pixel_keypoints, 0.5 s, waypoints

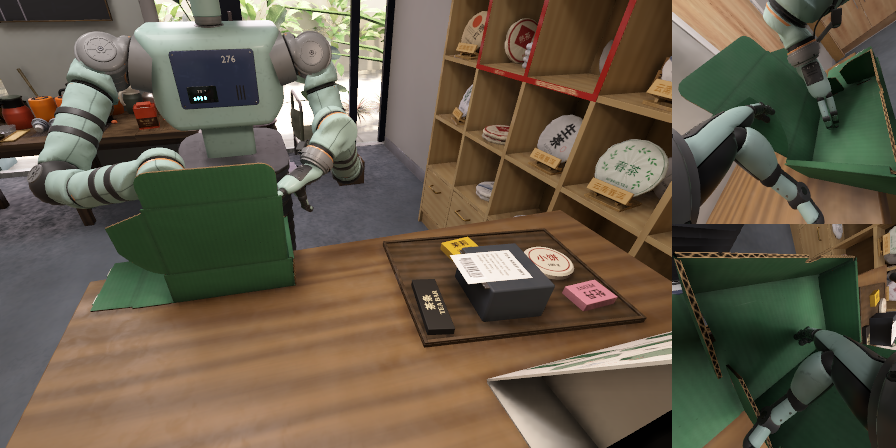R -260 99 660, -21 98 7, 85 15 50, 81, tips 14 -31 89, 18 110 90, 4 111 90. L -97 -6 661, -15 92 36, 58 -21 79, 81, tips 13 31 89, 20 -111 90, 4 -108 92. Base. Camera 1336, 0 -83 -55

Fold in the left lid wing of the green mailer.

R379493510339580507392586509t503505505i508502499 L451417470461501473425520466t500500500i499500499m499496499
